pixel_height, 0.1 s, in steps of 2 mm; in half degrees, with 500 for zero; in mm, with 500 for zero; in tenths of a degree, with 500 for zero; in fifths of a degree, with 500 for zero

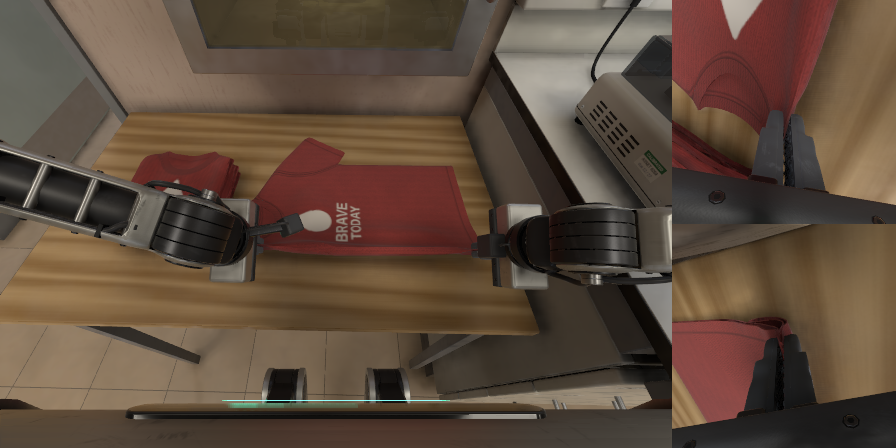R 248 422 230, 0 90 43, -2 43 -90, 3. L -139 422 239, 0 90 43, -2 43 -90, 4. Base. Head 0 56. Camera 1201, 0 83 56, 100 0 0

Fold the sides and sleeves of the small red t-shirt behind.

R479255387501500500497 L255250387501500500497 E499499
